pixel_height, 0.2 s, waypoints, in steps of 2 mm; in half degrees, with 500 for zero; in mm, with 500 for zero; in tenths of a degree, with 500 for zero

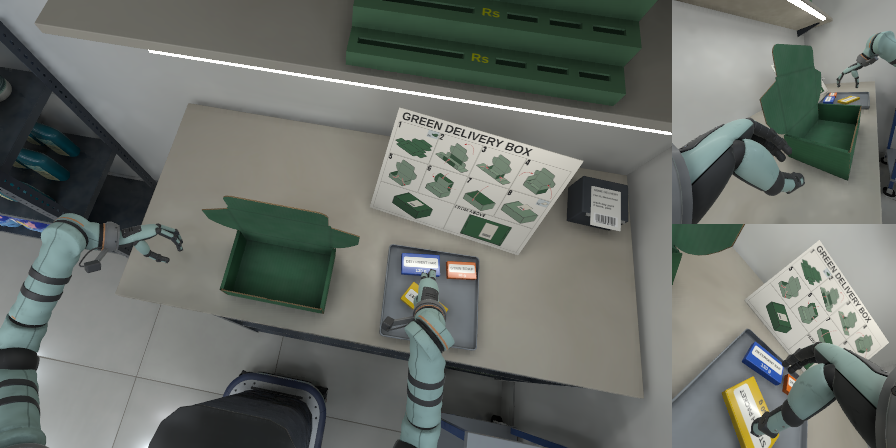R 207 912 156, 7 100 5, 30 -7 95, 74, tips 13 -4 104, 18 83 105, 3 82 105. L -377 873 245, 51 79 -35, -71 15 -69, 27, tips 12 -19 105, 18 -59 105, 3 -59 105. Base. Camera 1861, 1 94 34, 100 -1 0

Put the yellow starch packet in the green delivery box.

R428300464496542508499t500501500i500499500m500500500 L171252494500500500500t500500500i500499500m500500500 B500500500
